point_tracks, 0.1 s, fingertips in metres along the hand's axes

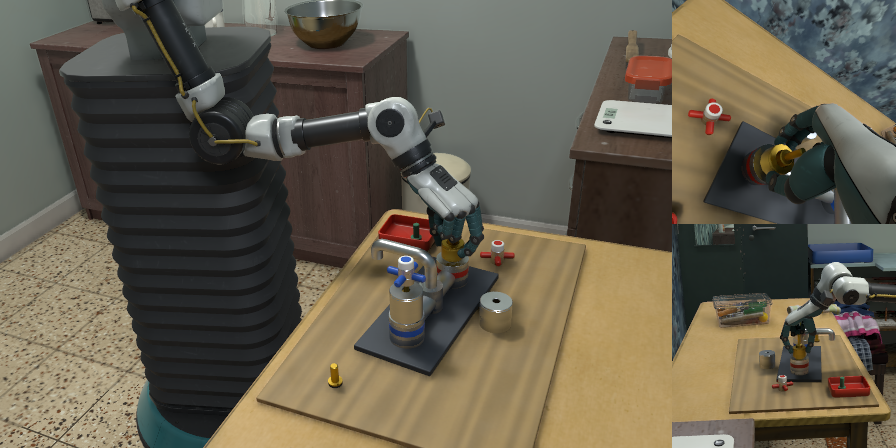R 190 31 1104, 5 86 50, 78 28 -56, 30, tips 16 24 124, 24 69 125, 6 69 125, -10 40 60, -21 40 54. Base. Camera 682, -7 -86 -50
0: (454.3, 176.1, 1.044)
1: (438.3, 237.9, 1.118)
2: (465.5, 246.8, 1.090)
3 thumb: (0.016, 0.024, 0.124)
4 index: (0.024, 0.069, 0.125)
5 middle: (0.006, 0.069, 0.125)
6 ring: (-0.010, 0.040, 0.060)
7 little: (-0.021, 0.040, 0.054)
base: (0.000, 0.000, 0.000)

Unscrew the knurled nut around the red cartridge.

0: (454.4, 175.8, 1.044)
1: (440.8, 241.7, 1.107)
2: (463.0, 242.8, 1.100)
3 thumb: (0.016, 0.038, 0.121)
4 index: (0.023, 0.061, 0.123)
5 middle: (0.006, 0.062, 0.123)
6 ring: (-0.010, 0.041, 0.057)
7 little: (-0.021, 0.040, 0.053)
